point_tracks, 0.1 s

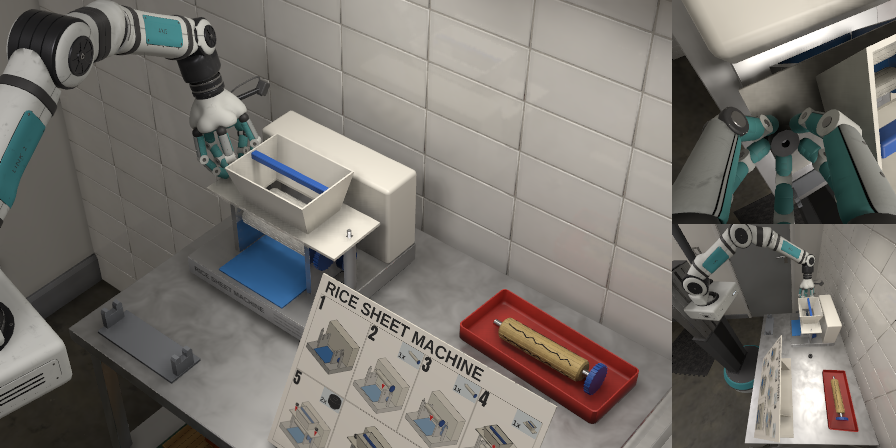R -186 -107 2070, 27 86 44, -44 52 -73, 29, tips 0 -23 146, 22 -7 147, 13 18 147, -13 18 147, -22 -7 147. Base. Camera 1438, -3 -76 -65
0: (213.8, 106.3, 2.017)
1: (241.0, 158.6, 2.088)
2: (227.5, 171.3, 2.052)
3: (0.000, -0.023, 0.146)
4: (0.022, -0.007, 0.147)
5: (0.013, 0.018, 0.147)
6: (-0.013, 0.018, 0.147)
7: (-0.022, -0.007, 0.147)
base: (0.000, 0.000, 0.000)

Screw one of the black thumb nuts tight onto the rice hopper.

0: (213.8, 106.3, 2.017)
1: (238.6, 160.8, 2.081)
2: (229.9, 168.9, 2.058)
3: (0.000, -0.019, 0.146)
4: (0.018, -0.006, 0.145)
5: (0.010, 0.014, 0.146)
6: (-0.010, 0.014, 0.146)
7: (-0.020, -0.006, 0.146)
